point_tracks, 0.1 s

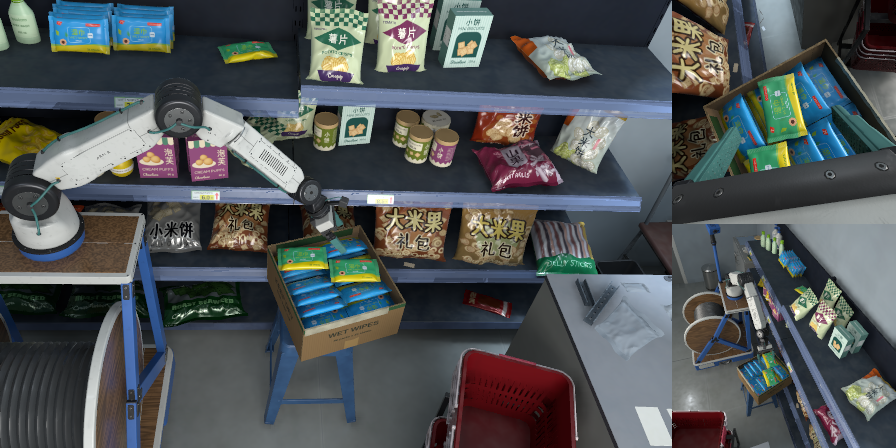R 13 36 1828, 48 61 63, 9 68 -72, 110. Camera 1656, 9 -71 -70
0: (320.3, 210.5, 1.752)
1: (337.5, 220.3, 1.875)
2: (341.3, 249.7, 1.781)

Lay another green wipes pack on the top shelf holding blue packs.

0: (321.0, 219.5, 1.783)
1: (337.9, 228.6, 1.906)
2: (341.3, 258.0, 1.813)
